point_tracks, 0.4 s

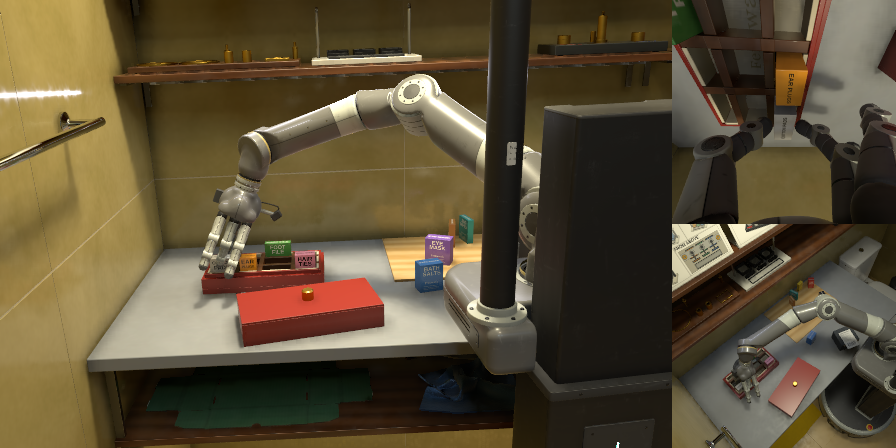R -276 75 1480, -35 91 23, 4 26 -97, 31, tips 0 -28 176, 30 105 172, 0 26 179, -30 101 173. Camera 606, -4 -95 -31
0: (237.7, 208.8, 1.453)
1: (223.7, 250.5, 1.505)
2: (220.8, 256.7, 1.456)
3: (0.000, -0.028, 0.176)
4: (0.030, 0.105, 0.172)
5: (0.000, 0.026, 0.179)
6: (-0.030, 0.101, 0.173)

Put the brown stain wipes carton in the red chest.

0: (238.0, 200.8, 1.447)
1: (224.1, 242.8, 1.499)
2: (220.9, 248.9, 1.450)
4: (0.030, 0.124, 0.157)
5: (0.000, 0.025, 0.179)
6: (-0.030, 0.124, 0.157)
